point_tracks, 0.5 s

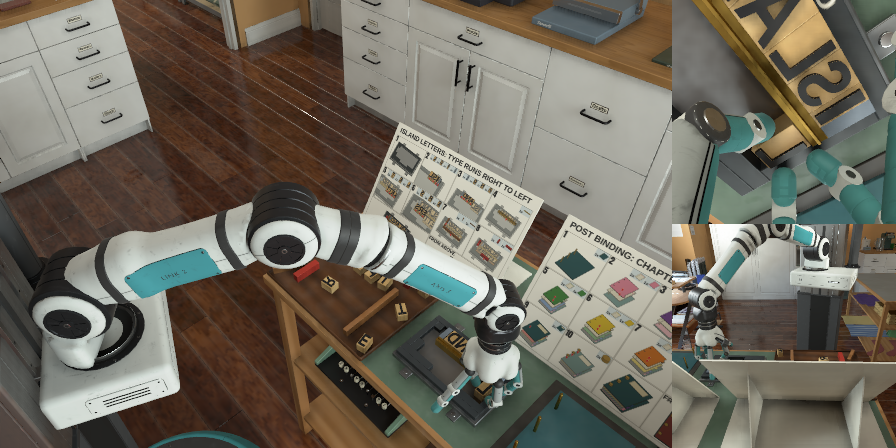R 299 327 1123, 8 75 65, 65 46 -61, 31, tips 0 -24 147, 102 -33 138, 15 19 146, -13 18 146, -109 -36 133. Base. Camera 1057, -5 -73 -68
0: (491.6, 351.0, 1.045)
1: (475.1, 379.5, 1.139)
2: (495.9, 395.8, 1.108)
3: (0.000, -0.024, 0.147)
4: (0.102, -0.033, 0.138)
5: (0.015, 0.019, 0.146)
6: (-0.013, 0.018, 0.146)
7: (-0.109, -0.036, 0.133)
base: (0.000, 0.000, 0.000)

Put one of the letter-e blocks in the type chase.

0: (492.3, 351.3, 1.043)
1: (475.8, 379.9, 1.137)
2: (496.6, 396.2, 1.106)
4: (0.107, -0.035, 0.135)
5: (0.013, 0.018, 0.146)
6: (-0.014, 0.020, 0.146)
7: (-0.109, -0.036, 0.132)
